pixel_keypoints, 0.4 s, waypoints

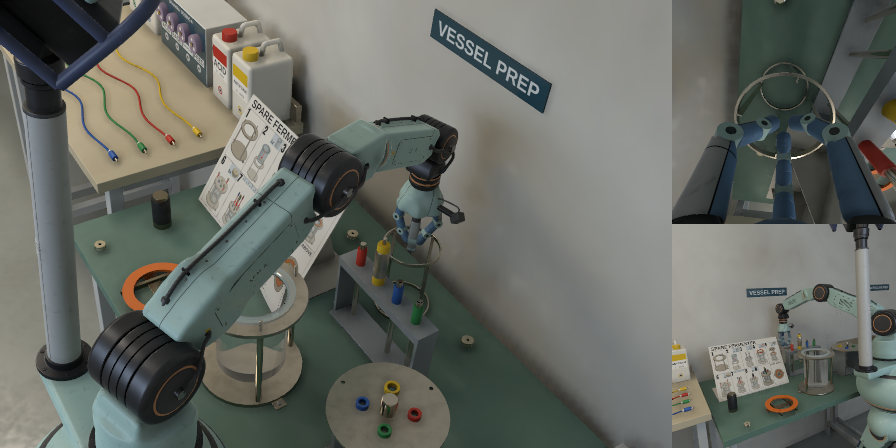R 159 33 1640, -8 76 64, -95 13 -27, 13, tips 0 -14 146, 12 7 147, -12 7 146. Base. Camera 2036, 8 -76 -65

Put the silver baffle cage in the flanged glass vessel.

R579486522580550522563554521t500500500i500500500m500500500 B500500500
